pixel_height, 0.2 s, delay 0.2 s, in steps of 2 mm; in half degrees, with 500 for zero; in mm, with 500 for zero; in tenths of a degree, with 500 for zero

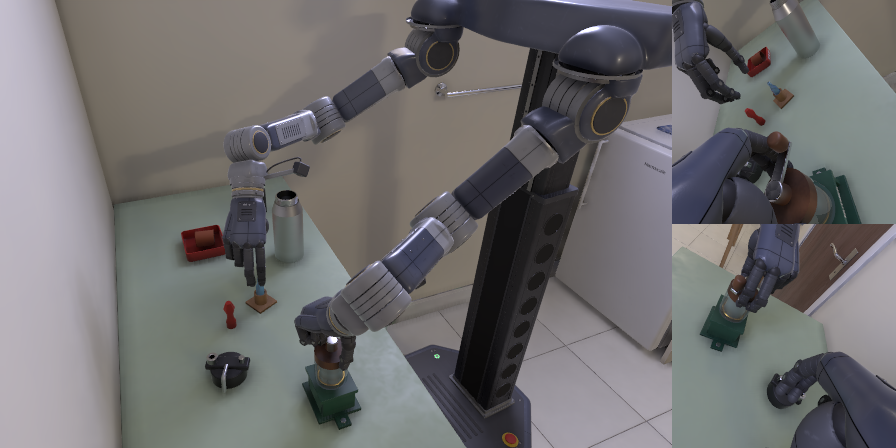R -143 571 729, 0 100 0, 5 0 -100, 54, tips 15 12 124, 24 81 125, 6 82 126, -10 40 66, -21 39 60. L -1 605 555, 0 100 0, 60 0 -80, 48, tips 15 -14 124, 24 -77 125, 6 -78 125, -10 -43 56, -22 -41 51. Base. Camera 1575, 1 54 84, 100 -1 0

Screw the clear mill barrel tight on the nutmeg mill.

R257267502500500500499t500501500i500500500m500500500r500500499l500500500 L330349485500536500488t500500500i500500500m500500500r500501500l501501501 B500500500
